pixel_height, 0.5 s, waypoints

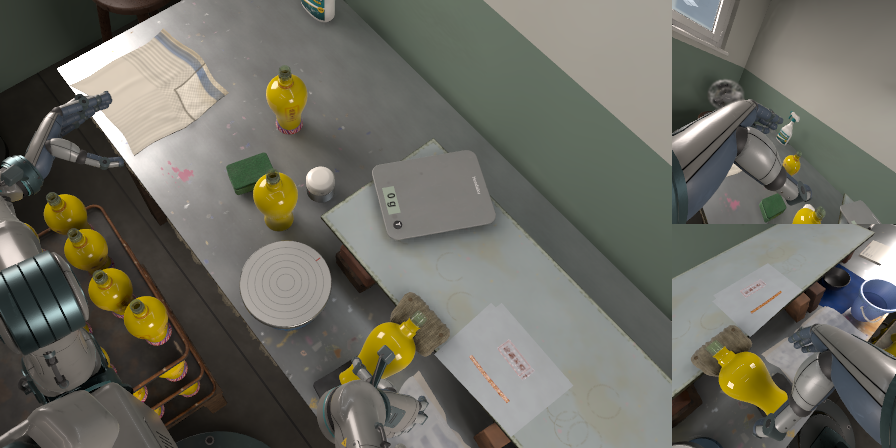R 102 1135 240, -12 80 59, 81 42 -40, 93, tips 15 -20 116, 21 114 113, 4 115 117, -13 115 114, -29 111 91. L -352 911 595, 91 32 28, 24 18 -96, 93, tips 15 10 122, 21 -103 119, 4 -105 123, -13 -106 119, -28 -102 98. Camera 1304, 1 90 43, 100 -1 0

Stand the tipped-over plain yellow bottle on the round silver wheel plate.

R384381159496504505500t500500500m500500500r500500500l500500500 L109128393
